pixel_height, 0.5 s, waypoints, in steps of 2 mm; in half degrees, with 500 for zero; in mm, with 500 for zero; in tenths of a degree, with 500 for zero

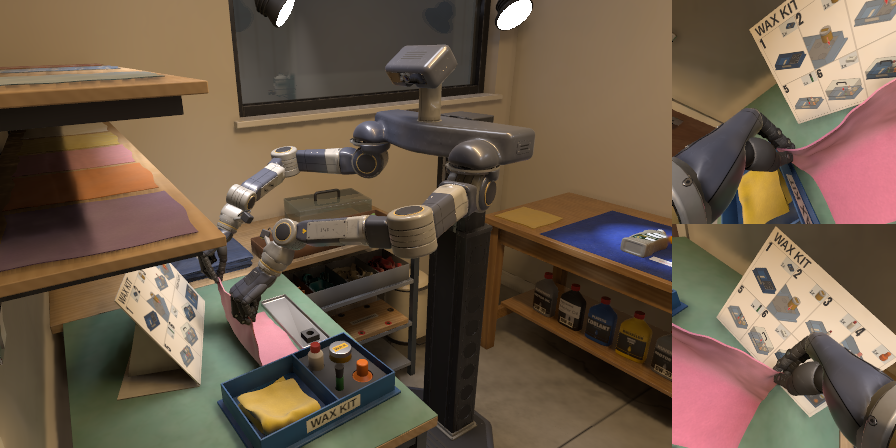R -355 608 1206, 8 99 -12, -84 1 -54, 0, tips 17 42 125, 24 52 126, 7 48 126, -10 43 56, -22 42 51. L -231 614 998, -4 100 8, 88 -1 47, 0, tips 13 -38 126, 23 -50 125, 6 -50 125, -10 -43 55, -22 -42 50. Base. Camera 1576, -1 35 94, 100 3 0

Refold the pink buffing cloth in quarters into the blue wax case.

R212285472500500500500t500516494i498491497m499492496r500500500l500500500 L243326470500500500500t504479493i498509496m500507496r500500500l501501501 B500500500
